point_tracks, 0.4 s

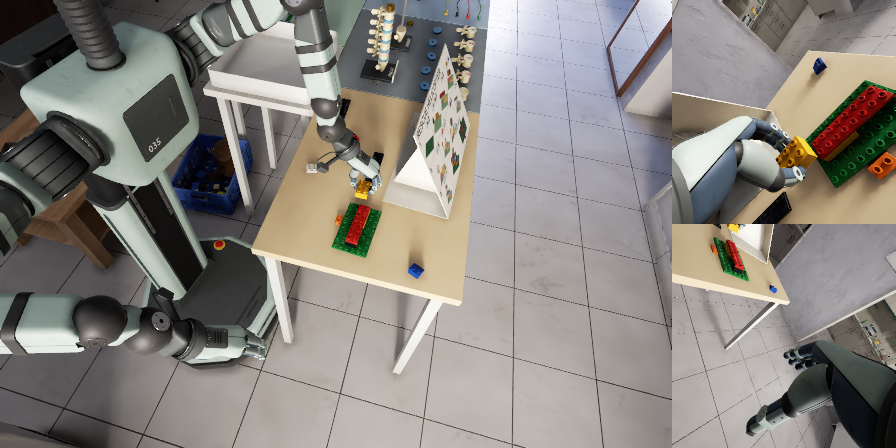R -192 237 751, -3 58 82, 98 -13 13, 81, tips 13 -10 103, 18 89 104, 3 90 105, -11 90 102. L 75 -98 1074, -2 56 83, -96 -23 13, 26, tips 13 -19 104, 20 -58 105, 5 -58 105, -8 -36 47. Base. Camera 908, 3 -57 -82
0: (220.5, 325.3, 0.654)
1: (206.1, 353.1, 0.745)
2: (260.3, 344.3, 0.758)
3: (0.013, -0.010, 0.103)
4: (0.018, 0.089, 0.104)
5: (0.003, 0.090, 0.105)
6: (-0.011, 0.090, 0.102)
10: (366.7, 155.3, 0.974)
11: (354.5, 184.6, 1.077)
12: (371.2, 188.4, 1.071)
13: (0.013, -0.019, 0.104)
14: (0.020, -0.058, 0.105)
15: (0.005, -0.058, 0.105)
16: (-0.008, -0.036, 0.047)
base: (0.000, 0.000, 0.000)

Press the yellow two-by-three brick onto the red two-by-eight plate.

0: (220.3, 325.3, 0.653)
1: (206.0, 353.0, 0.745)
2: (260.2, 344.2, 0.758)
10: (363.7, 180.7, 0.945)
11: (354.4, 208.7, 1.047)
12: (365.8, 212.0, 1.042)
13: (0.015, -0.040, 0.098)
14: (0.019, -0.047, 0.102)
15: (0.005, -0.047, 0.101)
